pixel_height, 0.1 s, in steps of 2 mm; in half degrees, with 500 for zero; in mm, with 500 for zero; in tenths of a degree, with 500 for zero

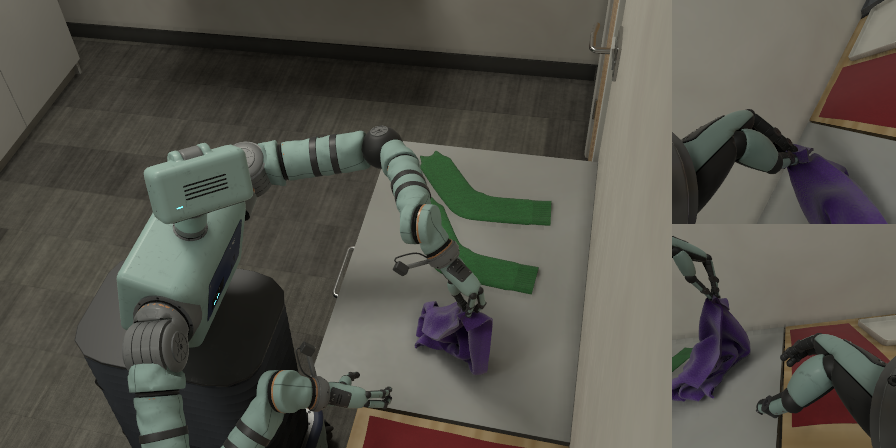R -70 1421 902, 44 61 66, 82 2 -57, 61, tips 13 3 105, 18 76 105, 3 76 105. L 130 1330 999, 11 99 -8, -74 14 65, 0, tips 13 -32 105, 18 -41 105, 3 -40 105. Base. Camera 2320, -7 73 68, 100 10 0

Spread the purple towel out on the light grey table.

R373383450500499500479t500513500i500489500m500488500 L466293510497496496500t504468483i496523487m501510494 B500500500
